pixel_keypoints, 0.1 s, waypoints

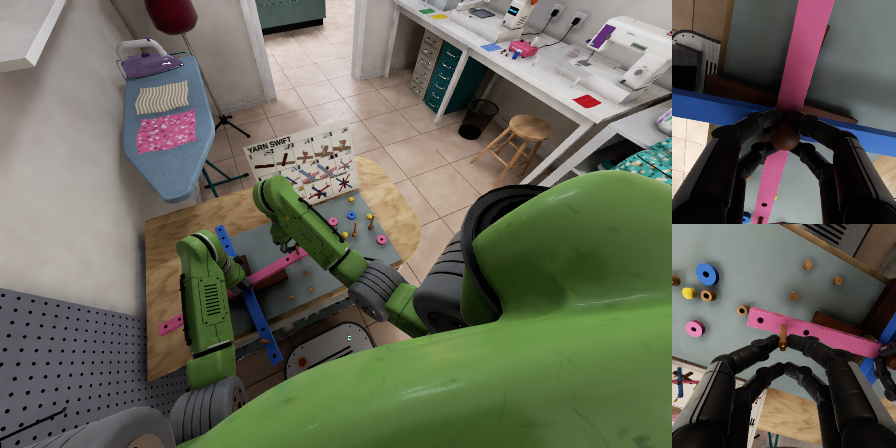R -144 60 727, -2 50 87, -65 65 -39, 4, tips 18 -11 146, 18 10 146, -18 5 146, -18 -6 146. L -301 188 718, 1 51 86, -69 -62 38, 8, tips 19 13 147, 18 -12 146, -18 -10 145, -18 10 146. Base. Camera 817, 0 -51 -86

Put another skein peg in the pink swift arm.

R456528451463549455459555460t500510495i502485493m500484491r500515492 L390567501404582498407588503t500497499i502506498m502501499r502497499 B500500500
